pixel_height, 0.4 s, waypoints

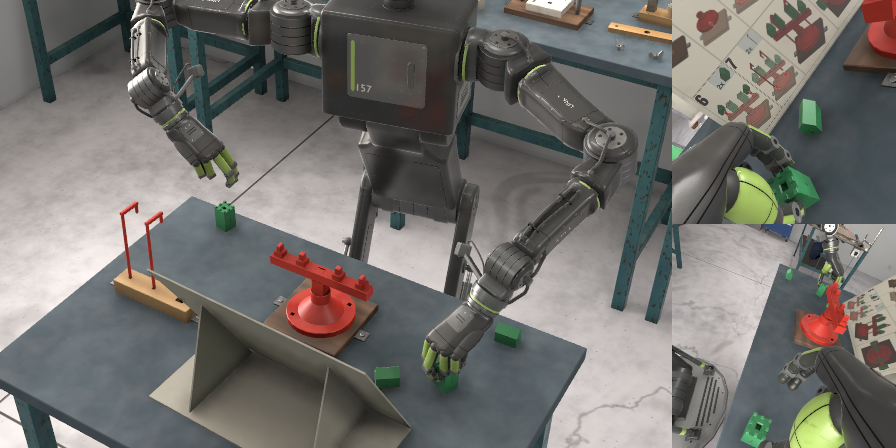R -249 1185 1709, 19 97 18, 73 -2 -69, 62, tips 15 8 124, 24 85 125, 7 85 125, -10 40 66, -22 39 59. L 181 1282 1248, 0 100 1, 86 -1 51, 27, tips 15 -23 125, 24 -66 126, 6 -65 126, -10 -40 66, -21 -39 60. Base. Camera 1327, 0 61 79, 100 1 0

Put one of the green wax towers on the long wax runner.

R217171142500500500501t500499500i500500500m500501500r500500500l500500500 L445367044500500500483t502478494i499510497m499510496r500500496l501500497 B500500500
